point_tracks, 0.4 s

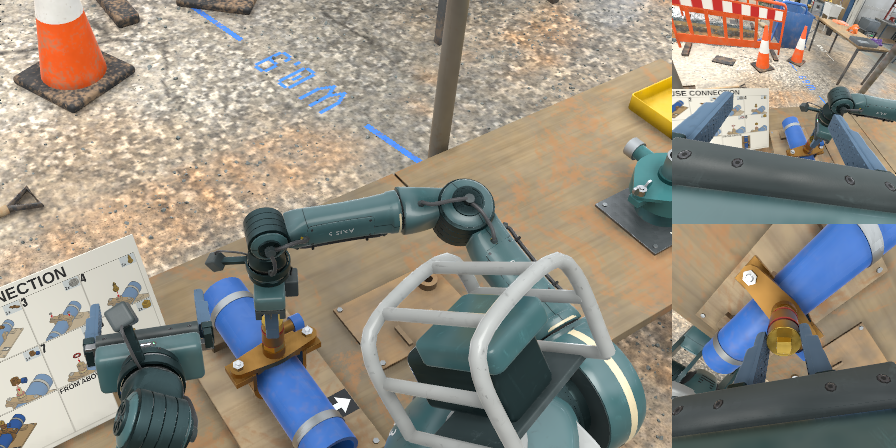R -105 161 1401, -1 70 71, -7 -71 70, 35. L -223 101 1007, -22 -46 86, 98 -13 17, 110. Base. Camera 1327, 2 -70 -71
0: (267.8, 271.9, 1.316)
1: (271.7, 333.2, 1.382)
2: (271.0, 307.0, 1.420)
10: (150.2, 369.2, 0.903)
11: (202.0, 299.4, 1.018)
12: (91.2, 315.8, 0.995)
base: (0.000, 0.000, 0.000)

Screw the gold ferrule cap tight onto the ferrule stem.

0: (267.9, 272.6, 1.314)
1: (259.8, 328.1, 1.388)
2: (281.5, 311.3, 1.413)
10: (149.7, 369.5, 0.903)
11: (201.7, 299.6, 1.018)
12: (90.8, 316.0, 0.995)
